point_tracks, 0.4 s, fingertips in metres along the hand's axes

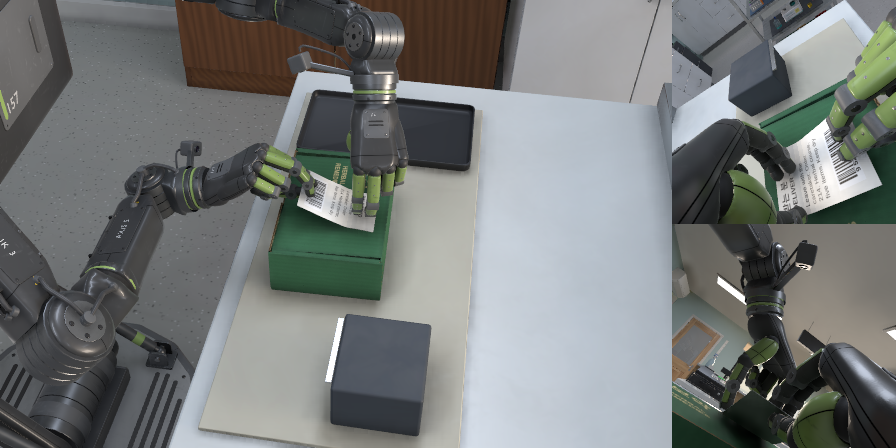R -42 -50 1215, 91 36 18, 39 -64 -66, 0, tips 15 40 123, 24 51 125, 6 51 125, -11 43 56, -22 42 51. L 37 -41 1230, -4 69 73, -7 -73 68, 32, tips 15 -23 125, 23 -70 125, 6 -70 125, -10 -40 66, -22 -39 59. Base. Camera 925, 1 -72 -69
0: (225.1, 155.1, 1.193)
1: (302.5, 192.0, 1.222)
2: (307.7, 182.5, 1.209)
3 thumb: (0.015, 0.040, 0.123)
4 index: (0.024, 0.051, 0.125)
5 middle: (0.006, 0.051, 0.125)
6 ring: (-0.011, 0.043, 0.056)
7 little: (-0.022, 0.042, 0.051)
10: (366.1, 129.7, 1.143)
11: (359.1, 181.4, 1.248)
12: (362.5, 207.3, 1.212)
13 thumb: (0.015, -0.023, 0.125)
14 index: (0.023, -0.070, 0.125)
15 middle: (0.006, -0.070, 0.125)
16 ring: (-0.010, -0.040, 0.066)
17 little: (-0.022, -0.039, 0.059)
base: (0.000, 0.000, 0.000)

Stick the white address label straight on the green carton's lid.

0: (225.2, 155.1, 1.193)
1: (302.6, 192.0, 1.222)
2: (307.7, 182.5, 1.209)
3 thumb: (0.016, 0.051, 0.120)
4 index: (0.022, 0.046, 0.123)
5 middle: (0.005, 0.045, 0.122)
6 ring: (-0.010, 0.043, 0.056)
10: (365.2, 137.9, 1.151)
11: (358.4, 188.6, 1.256)
12: (361.8, 214.6, 1.220)
15 middle: (0.006, -0.071, 0.125)
16 ring: (-0.010, -0.041, 0.066)
17 little: (-0.021, -0.039, 0.059)
